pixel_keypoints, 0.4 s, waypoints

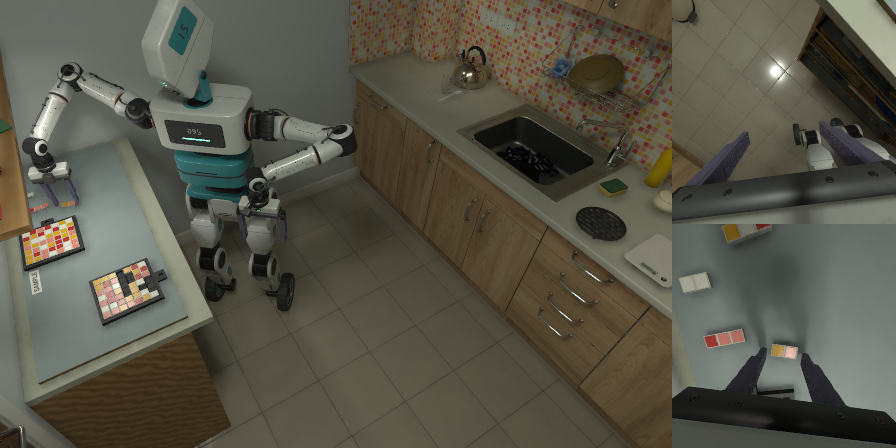R -1071 -93 1769, 0 70 71, 96 -21 21, 63. L -250 43 1561, -1 70 72, -99 -11 10, 128. Base. Camera 1256, 1 -70 -72

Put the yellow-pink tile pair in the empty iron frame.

R220433506221470505244464505 L424480500 B500500500
